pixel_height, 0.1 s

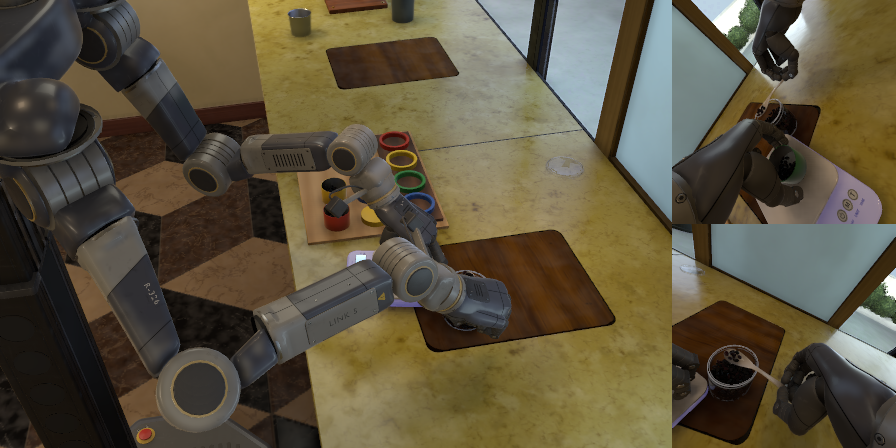R 182 809 738, 5 97 25, 99 -8 9, 0, tips 18 35 106, 19 54 108, 5 34 96, -10 42 59, -22 40 53. L 87 832 881, 0 100 0, -86 0 52, 64, tips 15 -7 125, 24 -86 126, 6 -86 126, -10 -40 66, -21 -39 59. Base. Camera 887, -3 63 77, 100 5 0

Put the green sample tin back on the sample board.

Rt500504498i501496498m500500500r500500500l500500500 L408270054500500500494t500498500i500503500m500505500r500500500l500500500 B500500500
